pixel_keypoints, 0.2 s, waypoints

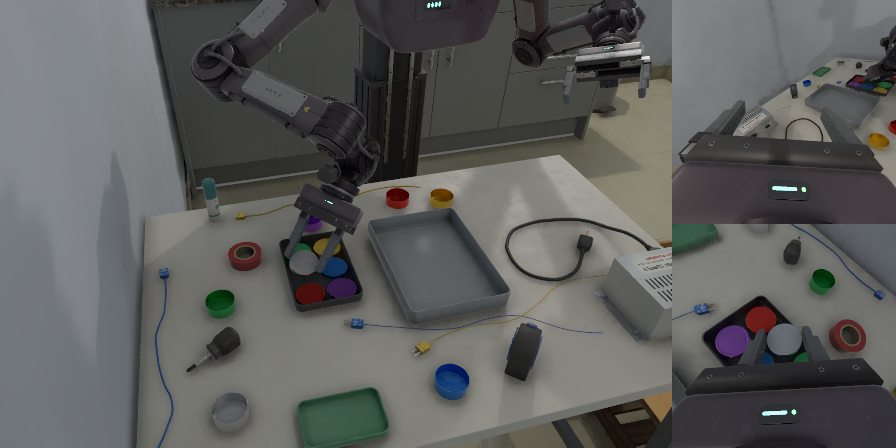R -54 61 954, -44 90 -2, -88 -42 21, 51. L 480 -236 967, -39 73 -56, -85 -4 53, 110. Base. Camera 686, -1 -78 -62

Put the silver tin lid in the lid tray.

R499466503485567507453543505 L771248500726308500806298500
